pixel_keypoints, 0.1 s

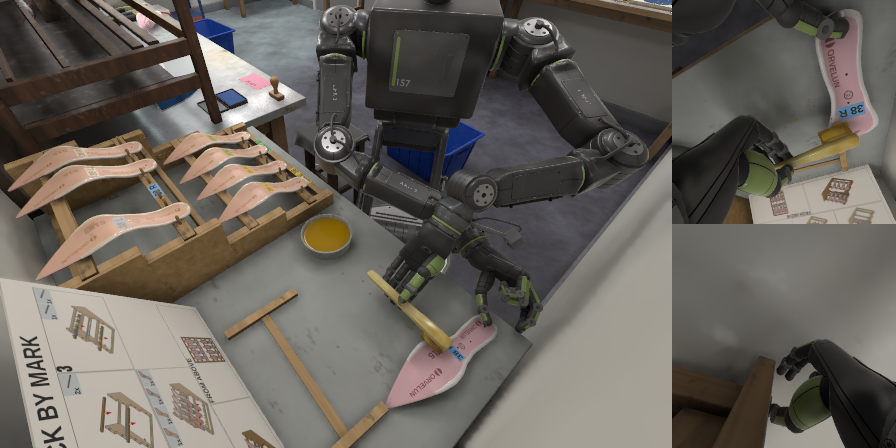R 306 178 603, -20 91 -37, 96 10 -28, 39, tips 14 20 124, 24 74 125, 6 74 125, -10 40 66, -22 39 59. L 117 130 573, -63 65 -42, 6 -50 -86, 3, tips 14 -41 122, 19 -57 126, 4 -61 125, -13 -62 120, -28 -65 110. Base. Camera 1387, -1 -67 -75

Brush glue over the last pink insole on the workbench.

R665553505645641509683650506t515498500i500500500m500500500r500500500l500500500 L613554473581627474578630467t504482492i500514494m501501500r501505498l501500499 B500500500
